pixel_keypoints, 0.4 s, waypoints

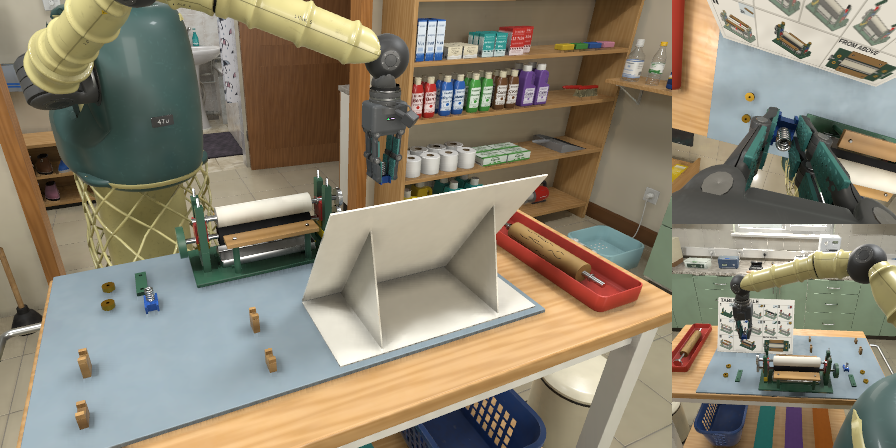R 99 -117 1011, 1 89 45, -92 18 -34, 24. Base. Camera 1439, 0 -89 -46

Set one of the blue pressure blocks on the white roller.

R496315518504395516489398519 B500500501
